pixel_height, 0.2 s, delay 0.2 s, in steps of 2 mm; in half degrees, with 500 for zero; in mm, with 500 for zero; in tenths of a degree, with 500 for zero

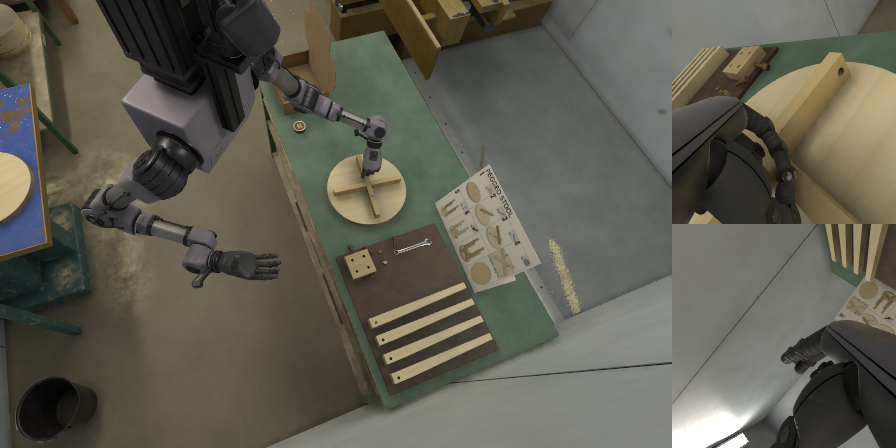R -160 1035 322, 56 -83 -7, 81 56 -18, 96, tips 15 -12 123, 26 105 124, 5 106 125, -16 106 122, -40 102 103. L 209 1483 895, 0 100 0, 13 0 99, 2, tips 15 -34 109, 22 -57 110, 5 -45 64, -12 -43 57, -28 -40 51. Base. Camera 2409, 5 92 40, 100 -5 0

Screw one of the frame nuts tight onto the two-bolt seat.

R255265687t500500500r500500500 L364171462499501501502t500501500i500499500m500500500r500500500l500500500
